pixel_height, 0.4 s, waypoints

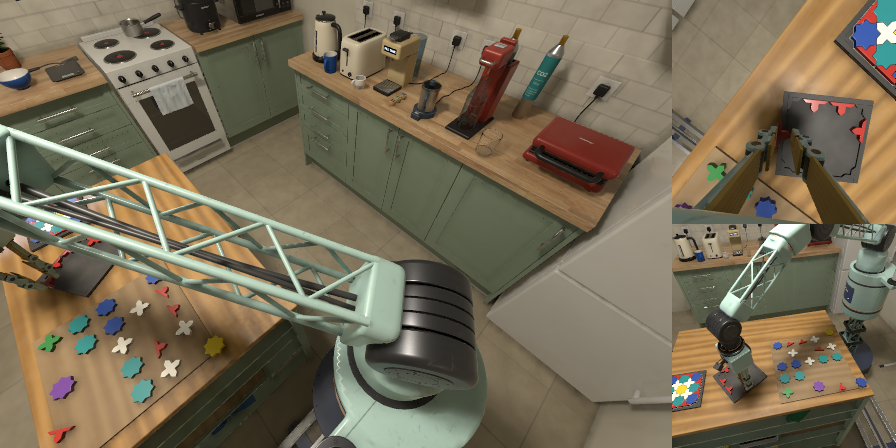R -887 749 336, 1 100 -1, 26 1 97, 27. Base. Camera 821, 0 81 58, 100 0 0

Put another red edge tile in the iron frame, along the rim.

R045273059501496502490 B500500500
